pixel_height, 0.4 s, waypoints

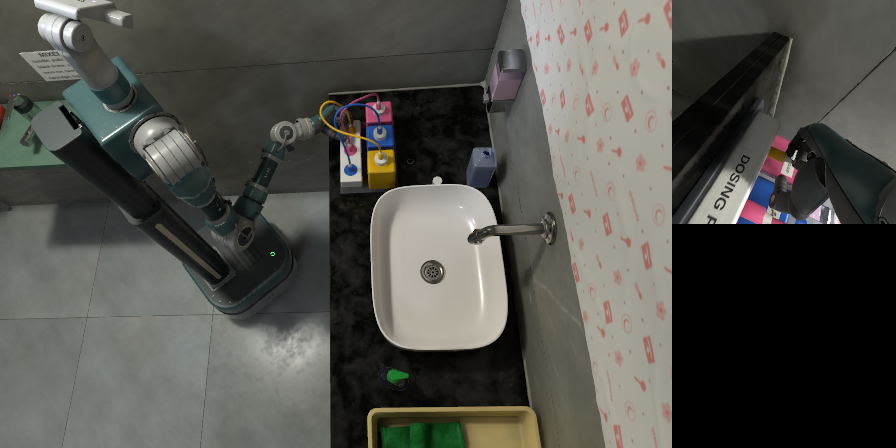R -72 1266 837, 92 31 -25, 26 0 96, 16, tips 17 26 106, 17 69 108, 6 44 76, -10 40 67, -22 39 60. Base. Camera 1348, -9 92 38, 100 10 0

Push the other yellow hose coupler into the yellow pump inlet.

R336125083500500500501t500500500i500500500m500502500r500501500l500500500 B500500500
